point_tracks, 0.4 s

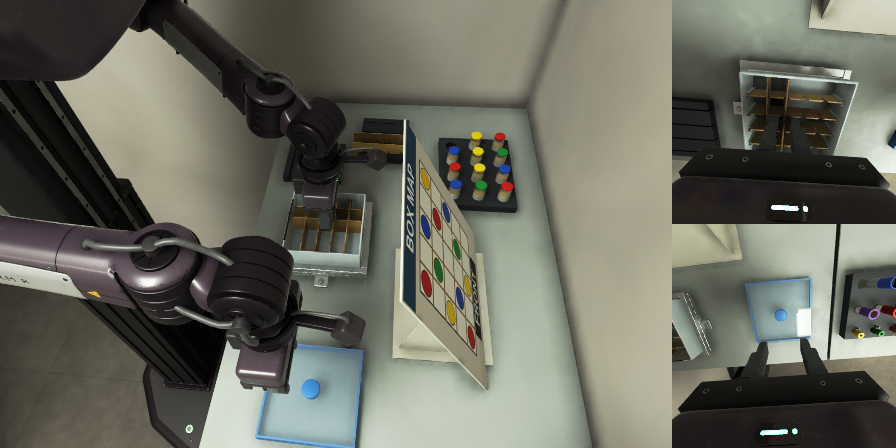R -65 174 579, 5 59 81, -11 81 -58, 46. L -17 -12 821, 5 59 80, -12 80 -58, 16. Base. Camera 708, -5 -59 -80
0: (267.2, 322.7, 0.482)
1: (287.7, 337.6, 0.598)
2: (278.3, 389.4, 0.560)
10: (320.3, 169.7, 0.725)
11: (324.3, 224.4, 0.810)
12: (326.9, 208.1, 0.832)
base: (0.000, 0.000, 0.000)

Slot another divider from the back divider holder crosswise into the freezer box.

10: (330.0, 133.5, 0.713)
11: (332.9, 192.8, 0.799)
12: (335.5, 177.1, 0.821)
